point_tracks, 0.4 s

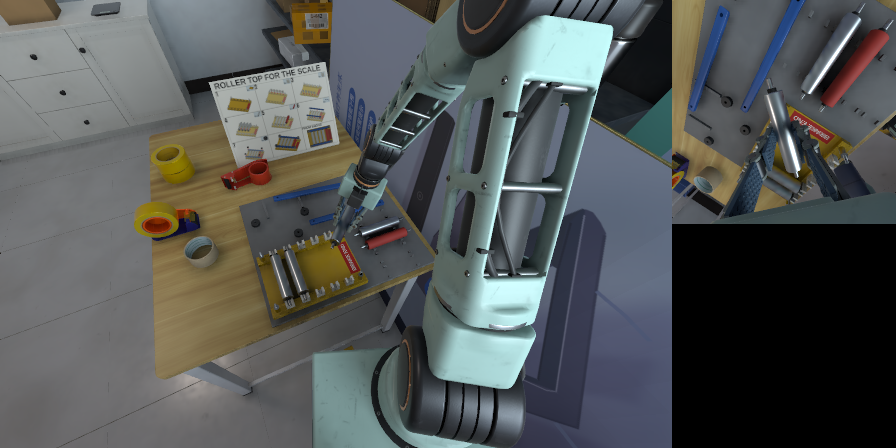R 24 -5 774, -25 54 80, 90 44 -2, 28. Camera 735, 0 -60 -80
0: (357.0, 194.3, 0.677)
1: (335.8, 217.3, 0.774)
2: (351.4, 224.9, 0.773)

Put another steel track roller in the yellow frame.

0: (335.6, 217.6, 0.649)
1: (308.9, 245.6, 0.720)
2: (322.8, 245.8, 0.740)
